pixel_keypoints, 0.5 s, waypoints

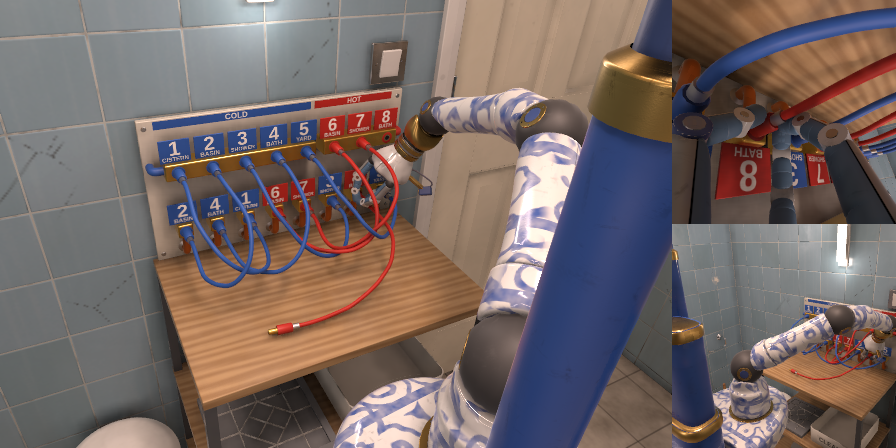R 55 -55 1165, -58 62 52, -63 6 -77, 8, tips 0 -27 144, 3 0 145, -7 1 147. Base. Camera 675, 4 -84 -54

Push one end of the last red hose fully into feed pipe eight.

R559406499531461507518462492t500484502i509506501m495506499 B500500500
